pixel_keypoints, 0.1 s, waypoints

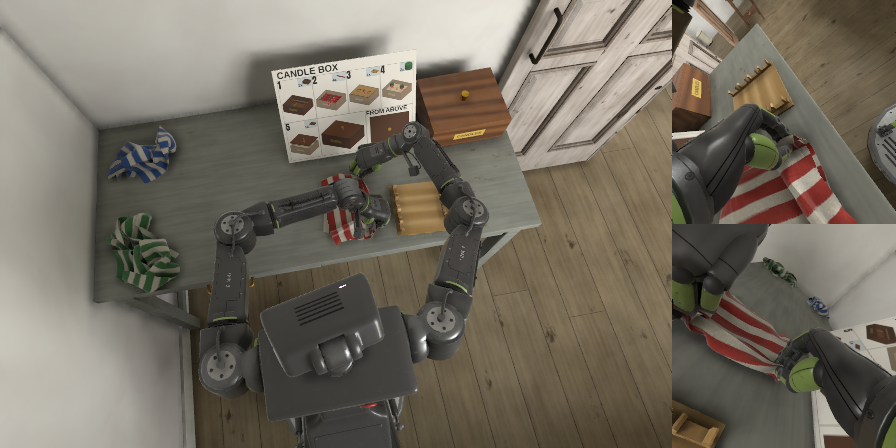R 79 -154 1349, -25 40 88, -95 6 -30, 0, tips 17 45 122, 24 58 125, 5 54 124, -10 43 56, -22 42 51. L 108 2 1288, -12 39 91, -98 11 -17, 0, tips 15 -43 122, 23 -57 124, 6 -56 124, -10 -43 56, -21 -41 51. Base. Camera 2052, -2 -36 -93

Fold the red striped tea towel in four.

R538397504529426504523427504t501519491i498488495m500492495r499500500l500500500 L546476504534501504540500504t504479491i498512495m499511495r500501500l500500500 B500500500
